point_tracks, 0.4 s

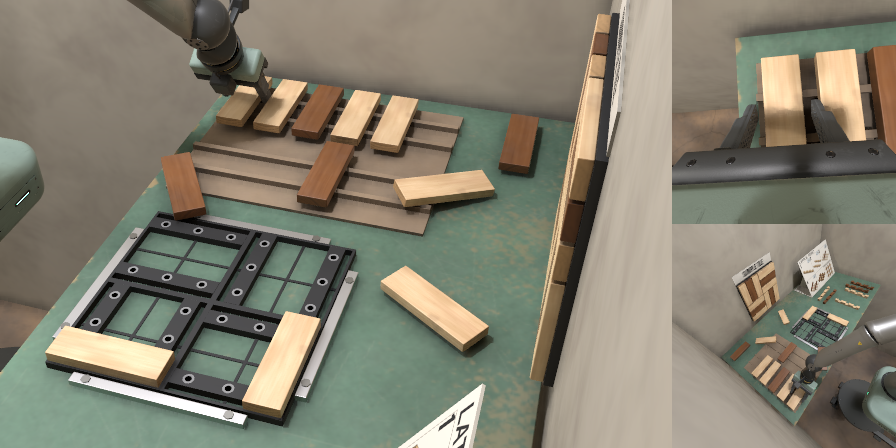R -155 -226 1417, 17 30 94, 96 18 -23, 62. Camera 765, -1 -77 -64
0: (223.4, 56.2, 1.304)
1: (221.9, 87.0, 1.426)
2: (266.7, 94.1, 1.407)

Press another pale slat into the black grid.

0: (223.4, 56.2, 1.304)
1: (236.6, 89.4, 1.420)
2: (251.9, 91.8, 1.414)
